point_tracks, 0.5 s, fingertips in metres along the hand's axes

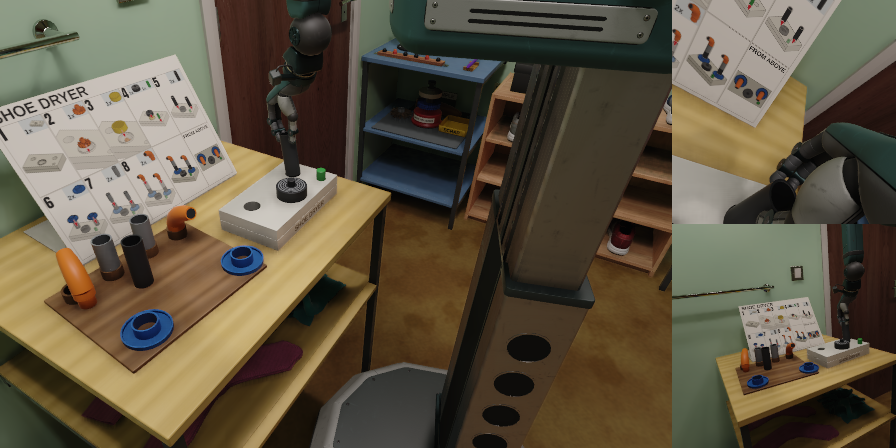R -107 -192 1002, 10 88 45, -62 -30 72, 25, tips 16 27 124, 23 67 125, 6 68 125. Base. Camera 577, 2 -81 -59
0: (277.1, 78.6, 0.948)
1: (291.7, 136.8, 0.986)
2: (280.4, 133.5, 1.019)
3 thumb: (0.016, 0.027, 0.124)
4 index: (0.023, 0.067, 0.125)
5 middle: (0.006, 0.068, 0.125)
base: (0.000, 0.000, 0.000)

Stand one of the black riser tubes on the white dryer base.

0: (283.7, 82.7, 0.935)
1: (291.9, 140.1, 0.990)
2: (284.1, 136.1, 1.010)
3 thumb: (0.019, 0.057, 0.113)
4 index: (0.021, 0.050, 0.120)
5 middle: (0.006, 0.054, 0.120)
